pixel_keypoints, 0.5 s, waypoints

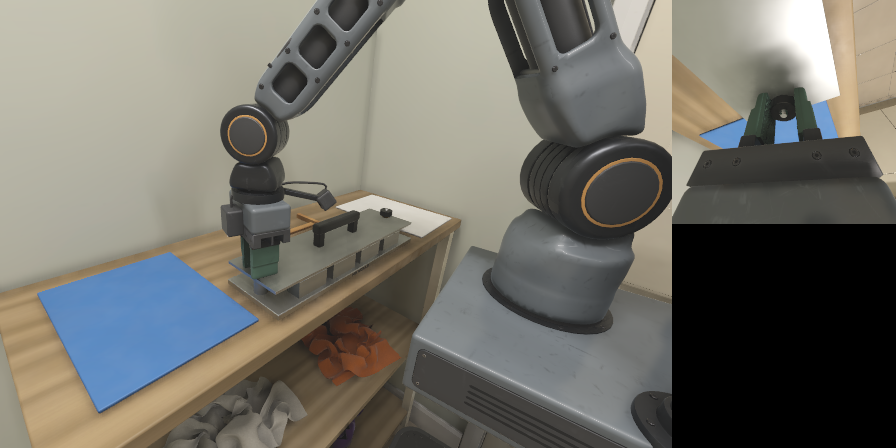R -114 58 468, -8 92 38, 55 36 -75, 25. Base. Camera 1164, 7 -92 -38

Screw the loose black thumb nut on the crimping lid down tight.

R422440499417540523429574474 B500500500
